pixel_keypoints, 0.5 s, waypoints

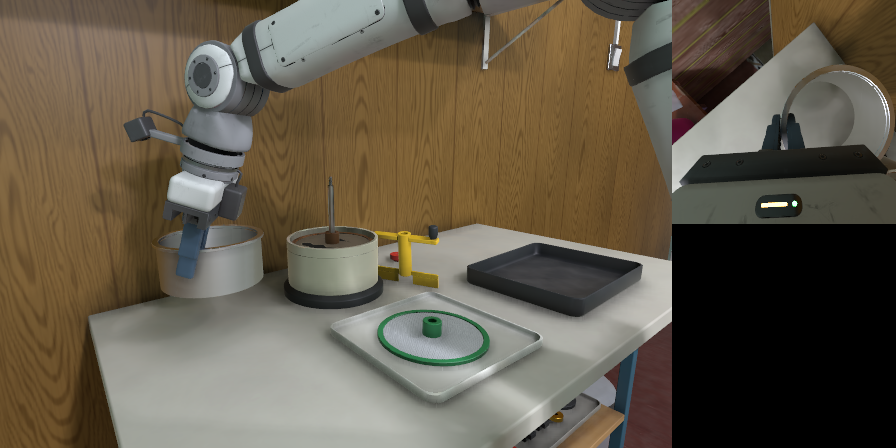R -182 50 502, -30 91 30, 1 -31 95, 8. Camera 262, -3 -97 -22

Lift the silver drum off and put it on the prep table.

R376503522353636530359624514
